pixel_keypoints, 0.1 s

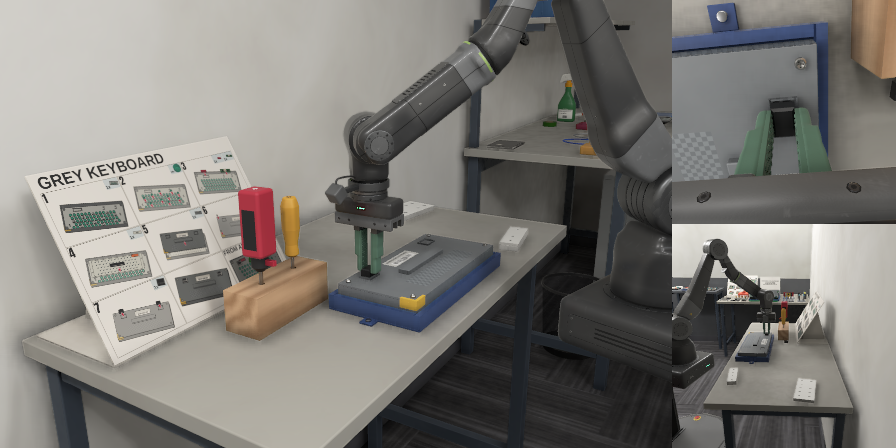R 58 70 1096, 2 96 28, -82 -14 55, 17. Base. Camera 448, -2 -96 -28

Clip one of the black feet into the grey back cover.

R532462501537562505527560497 B500500500
